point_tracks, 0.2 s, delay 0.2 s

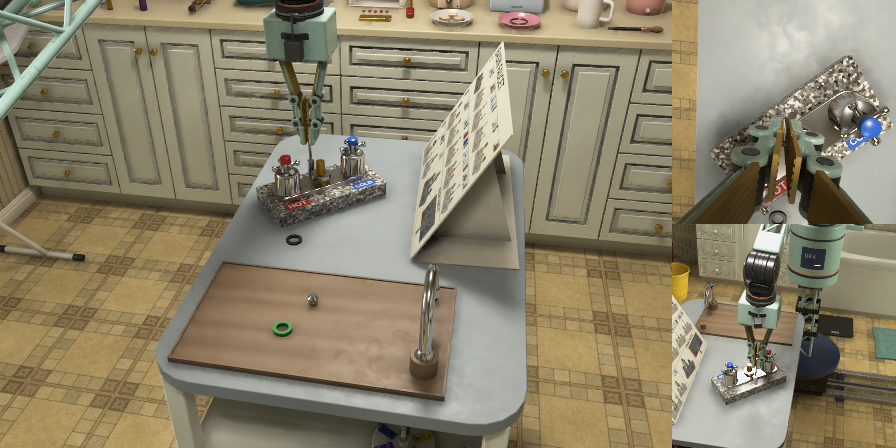R -55 -185 1396, 5 83 55, 97 10 -23, 4. Base. Camera 765, -3 -83 -56
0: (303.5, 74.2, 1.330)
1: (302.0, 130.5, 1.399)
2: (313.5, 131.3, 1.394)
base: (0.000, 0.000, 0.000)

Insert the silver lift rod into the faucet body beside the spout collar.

0: (303.6, 79.5, 1.336)
1: (303.2, 135.4, 1.405)
2: (312.7, 136.1, 1.400)
